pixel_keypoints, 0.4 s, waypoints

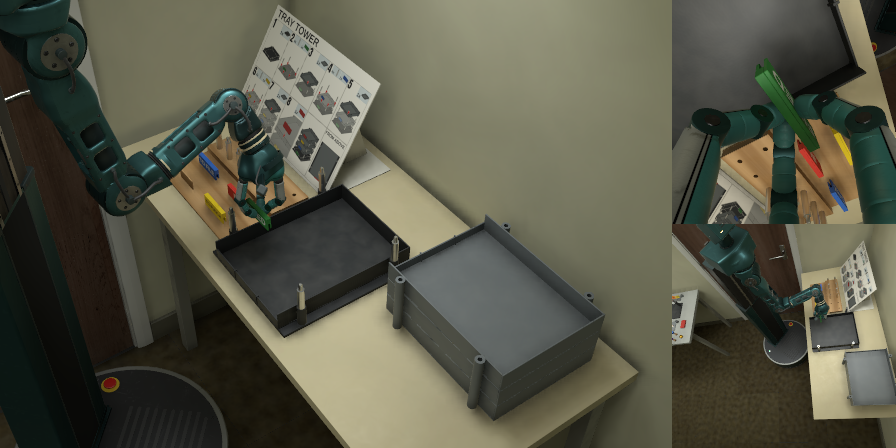R -156 -32 1832, -6 75 66, -90 -32 29, 5, tips 0 -7 150, 15 9 152, -6 4 151. Base. Camera 1363, 0 -73 -68

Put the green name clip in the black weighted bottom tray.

R416469479421539480413535479t500510494i479488487m516491488 B500500500
